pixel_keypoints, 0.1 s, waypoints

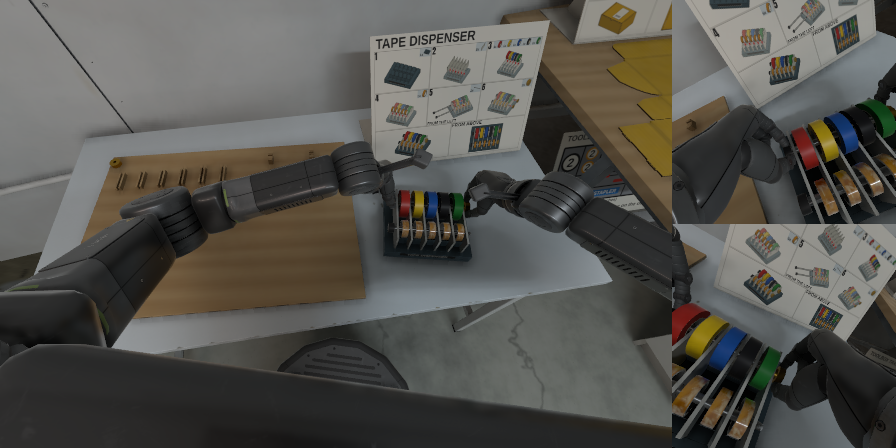R 296 -39 664, -13 45 88, 8 -88 46, 9, tips 15 30 124, 15 63 125, 7 45 63, -10 43 56, -22 42 51. L 125 -55 669, 37 59 71, -8 79 -61, 3, tips 16 -35 123, 16 -62 124, 7 -45 62, -11 -43 56, -22 -42 51. Base. Head 7 58. Camera 622, -1 -50 -87

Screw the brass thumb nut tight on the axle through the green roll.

R663427500631479504629468497t500501499i500499500m500500500r500499501l501499501 L540406509554469509554462503t500499500i500501500m500500500r500500500l500500500 B500500500 E499500
